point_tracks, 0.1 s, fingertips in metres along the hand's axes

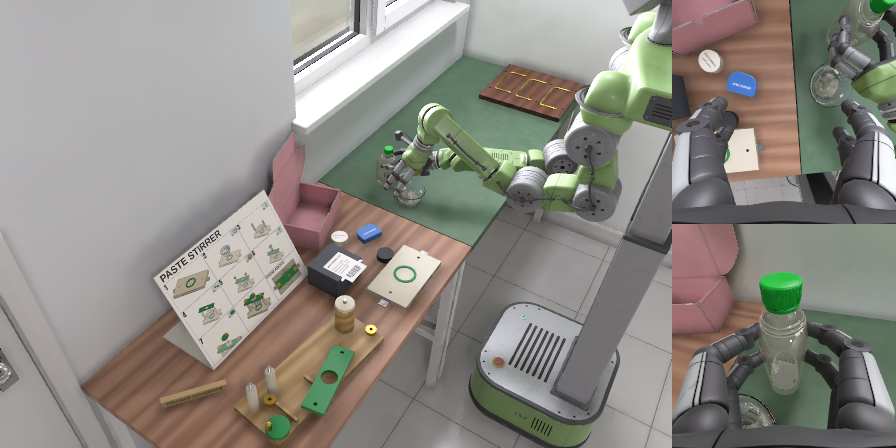R 179 -200 1997, -89 6 45, 32 -63 71, 40, tips 19 -28 146, 18 28 146, -18 28 146, -18 -28 146. L 213 -139 1774, -22 56 80, 65 -53 55, 126, tips 19 71 146, 18 -71 147, -18 -71 147, -18 71 147. Base. Camera 1275, 0 -75 -67
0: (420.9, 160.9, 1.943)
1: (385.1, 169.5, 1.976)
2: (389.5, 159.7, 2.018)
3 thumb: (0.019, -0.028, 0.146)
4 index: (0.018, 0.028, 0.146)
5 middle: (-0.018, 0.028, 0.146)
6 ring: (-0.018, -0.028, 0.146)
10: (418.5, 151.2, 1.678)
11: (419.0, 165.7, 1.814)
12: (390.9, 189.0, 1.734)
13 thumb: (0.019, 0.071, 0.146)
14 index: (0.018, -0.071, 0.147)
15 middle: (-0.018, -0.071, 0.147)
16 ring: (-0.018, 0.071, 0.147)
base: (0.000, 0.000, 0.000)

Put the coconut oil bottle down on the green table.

0: (409.7, 163.3, 1.937)
1: (374.5, 171.6, 1.972)
2: (377.5, 164.1, 2.004)
3 thumb: (0.018, 0.001, 0.135)
4 index: (0.018, -0.011, 0.129)
5 middle: (-0.018, -0.012, 0.129)
6 ring: (-0.018, 0.013, 0.126)
10: (415.9, 157.0, 1.660)
11: (417.4, 172.1, 1.795)
12: (386.1, 193.3, 1.718)
13 thumb: (0.019, 0.070, 0.147)
